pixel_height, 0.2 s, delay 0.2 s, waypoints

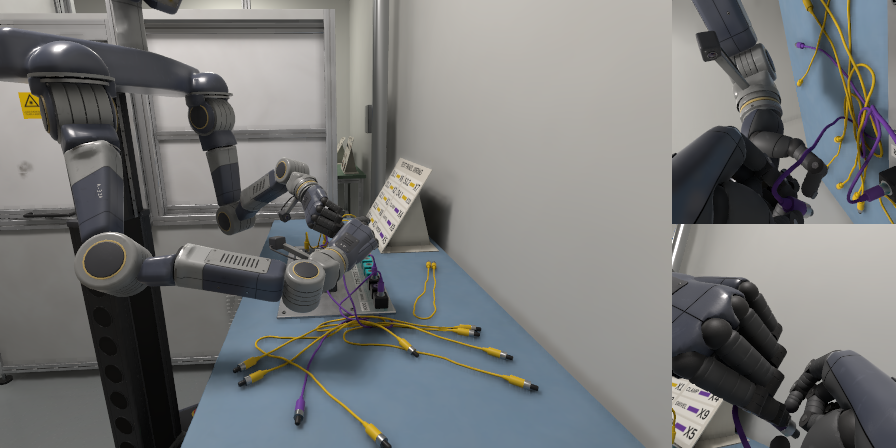R 43 255 780, 24 44 87, 57 -79 24, 12, tips 17 28 106, 17 66 108, 7 44 72, -10 40 62, -22 39 56. L 22 238 777, 84 49 -22, 28 -5 96, 2, tips 15 -34 124, 16 -57 125, 7 -45 63, -10 -42 56, -22 -41 51. Base. Camera 405, 0 26 96, 100 1 0

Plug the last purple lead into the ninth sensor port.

R361242161499500500499t500500501i500500500m500500502r500500504l501500503 L347234168500500501498t503477491i505524489m500501501r501501501l501501501 B500500500
